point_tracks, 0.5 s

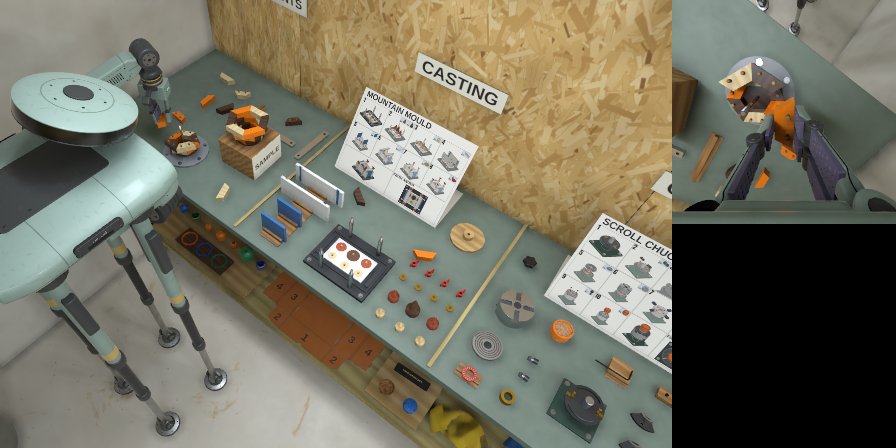R -583 -361 1680, -5 59 81, -99 -11 1, 23. Base. Camera 1318, 5 -59 -81
0: (153.4, 87.0, 1.584)
1: (168.2, 116.5, 1.680)
2: (155.7, 115.1, 1.681)
base: (0.000, 0.000, 0.000)

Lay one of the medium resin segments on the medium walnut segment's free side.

0: (157.3, 97.1, 1.609)
1: (170.3, 125.6, 1.705)
2: (160.9, 124.3, 1.706)
